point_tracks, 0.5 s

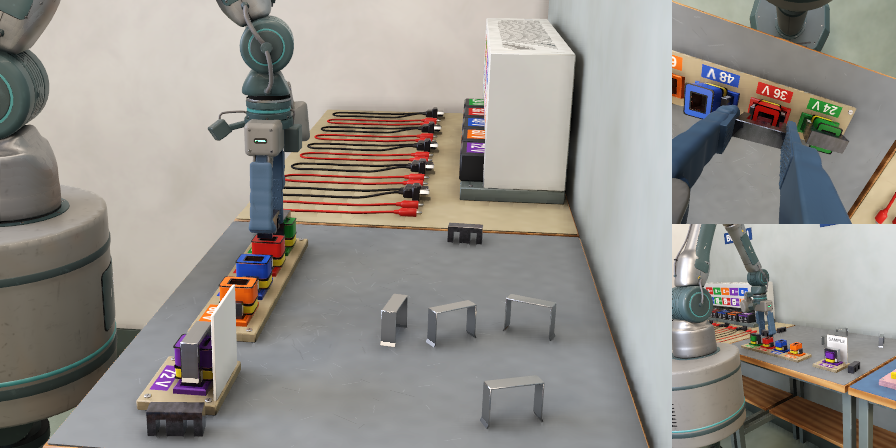R -95 -12 1388, 0 96 29, 14 -29 95, 54. Camera 481, 0 -96 -29
0: (268.4, 134.2, 1.352)
1: (265.0, 222.4, 1.352)
2: (275.3, 208.0, 1.423)

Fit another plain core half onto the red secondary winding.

0: (267.9, 144.7, 1.356)
1: (266.7, 230.1, 1.368)
2: (274.0, 219.9, 1.416)
